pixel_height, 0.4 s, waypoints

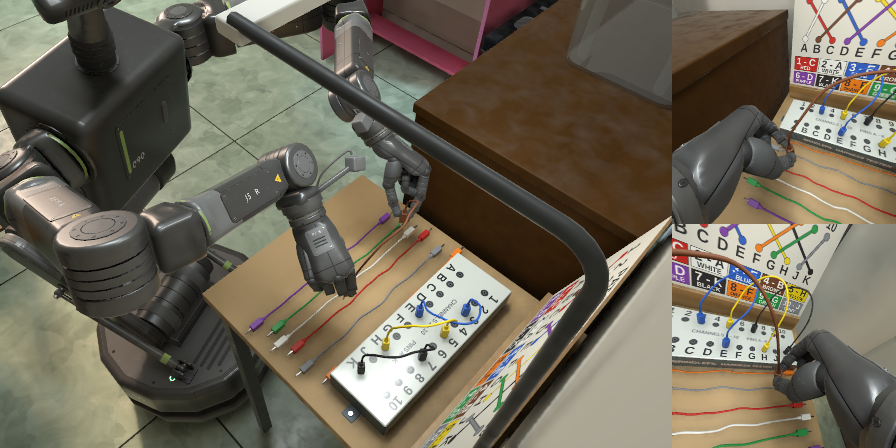R 17 765 472, 21 98 -1, 34 -8 -94, 0, tips 16 36 124, 17 58 126, 7 45 63, -10 42 56, -22 42 51. L 124 754 625, -5 85 -52, -100 0 10, 2, tips 17 -35 124, 16 -58 126, 7 -46 63, -10 -43 56, -22 -42 51. Base. Camera 900, 0 79 62, 100 0 0

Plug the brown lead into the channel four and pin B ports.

R373283161516515471500t501508498i501490497m500500500r500500501l500500500 L420215165499489500498t500492498i502508497m500501500r500500500l500500500 B500500500
